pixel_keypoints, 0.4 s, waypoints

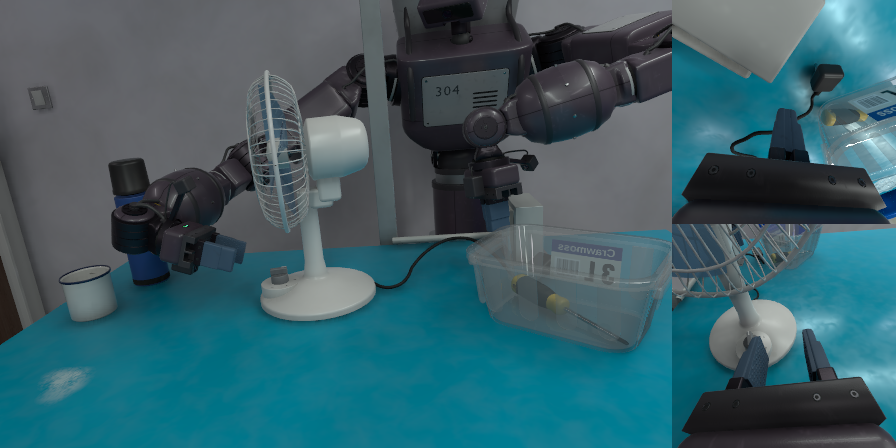R -172 52 809, 97 25 -7, -11 16 -98, 44. L 293 -1 884, 19 97 13, 29 8 -95, 0. Camera 1113, -11 -96 -27

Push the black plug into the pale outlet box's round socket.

R329518500 L699402465706509445680501487
